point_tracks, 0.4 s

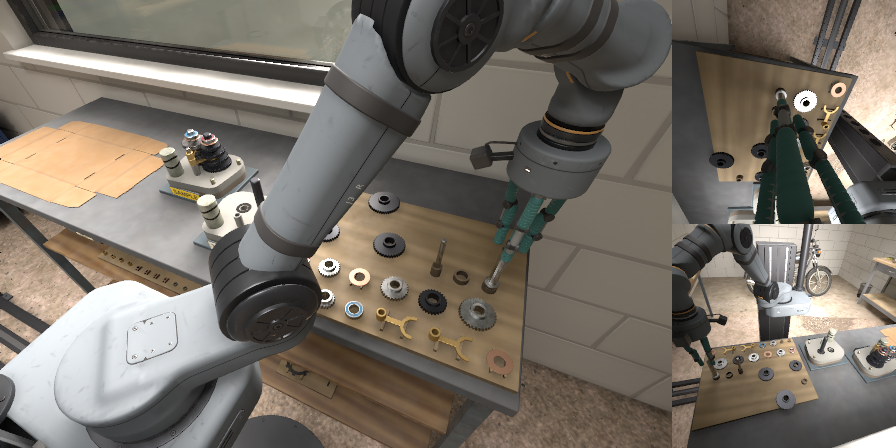R 290 35 543, 4 71 70, 46 61 -65, 29. Base. Camera 557, -4 -71 -70
0: (538.9, 186.7, 0.460)
1: (498.5, 234.8, 0.559)
2: (522.4, 254.0, 0.528)
base: (0.000, 0.000, 0.000)

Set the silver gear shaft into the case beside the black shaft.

0: (531.1, 201.9, 0.479)
1: (493.5, 245.8, 0.579)
2: (516.3, 264.9, 0.547)
